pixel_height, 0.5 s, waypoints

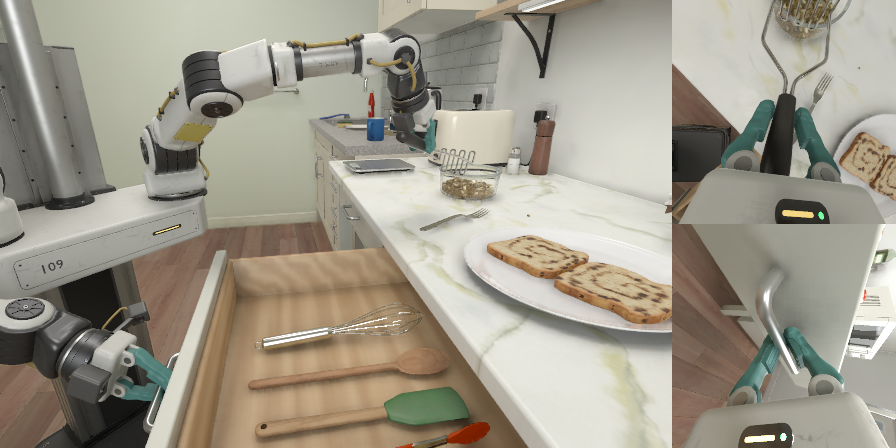R -218 350 352, 91 40 -10, 40 -91 6, 1. L 175 102 742, 36 85 38, 73 0 -69, 21. Camera 392, 0 35 94, 100 1 0

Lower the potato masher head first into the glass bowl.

R167384044500500500499 L420143290500501500479
